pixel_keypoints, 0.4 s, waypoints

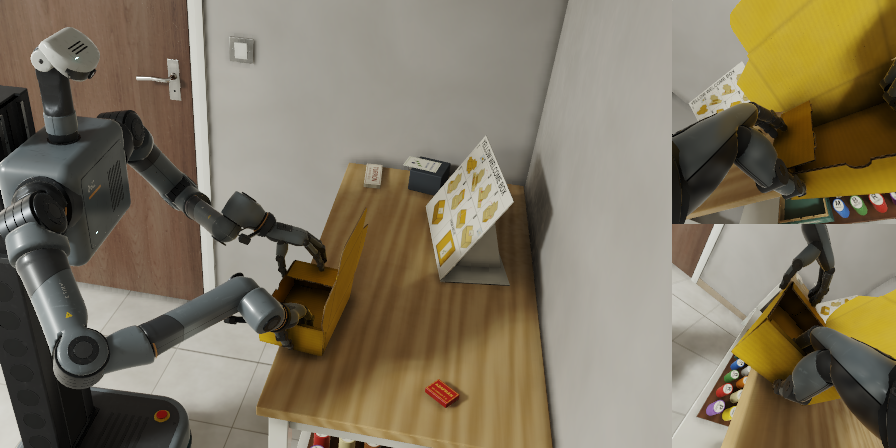R -102 270 1573, 16 80 58, 33 -60 73, 20, tips 17 34 123, 26 70 124, 6 71 125, -15 71 121. L -85 113 1722, 24 86 44, -97 23 8, 80, tips 17 1 124, 28 -95 125, 6 -95 124, -17 -95 121. Base. Camera 1870, 6 -85 -53

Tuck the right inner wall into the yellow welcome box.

R446616500454676505458667496t504533484i499482494m500487496r500493499 L455510505449576504482566506t499498500i500500500m500510501r500500500 B500500500
